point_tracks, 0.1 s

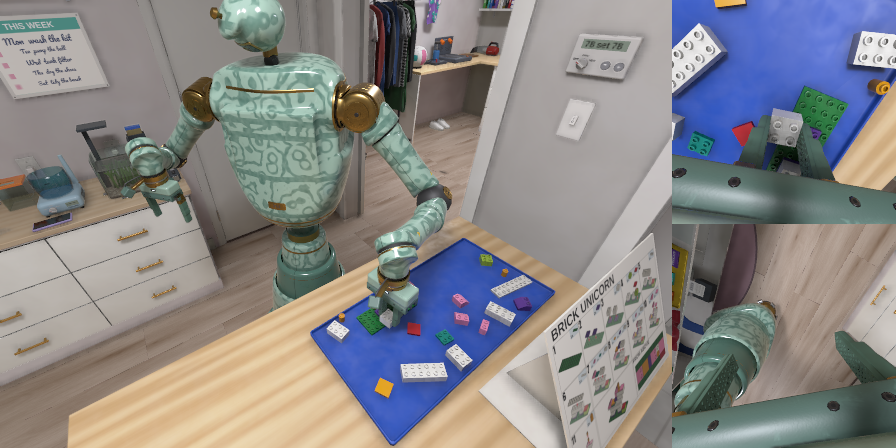R -520 -29 970, 4 79 62, -95 -17 27, 110. L 130 223 742, 4 81 58, -68 -40 61, 30. Base. Camera 686, -3 -80 -60
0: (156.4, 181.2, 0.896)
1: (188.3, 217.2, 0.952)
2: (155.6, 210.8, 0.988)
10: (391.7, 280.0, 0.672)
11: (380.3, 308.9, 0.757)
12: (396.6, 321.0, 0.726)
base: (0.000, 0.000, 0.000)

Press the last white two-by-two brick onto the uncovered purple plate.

0: (156.2, 181.2, 0.896)
1: (188.1, 217.3, 0.952)
2: (155.4, 210.8, 0.988)
10: (387.2, 270.2, 0.705)
11: (378.5, 299.0, 0.789)
12: (389.5, 309.2, 0.762)
